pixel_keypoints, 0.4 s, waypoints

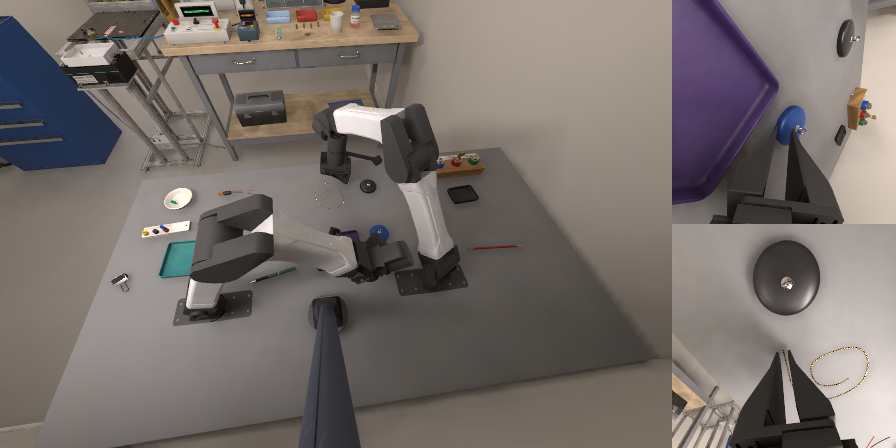R 38 -157 804, -6 52 85, 1 85 -52, 12. L 114 42 683, 39 -17 90, 53 -76 -37, 18. Camera 629, 0 -51 -86

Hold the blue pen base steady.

R513396505509429504510439504 L525535504
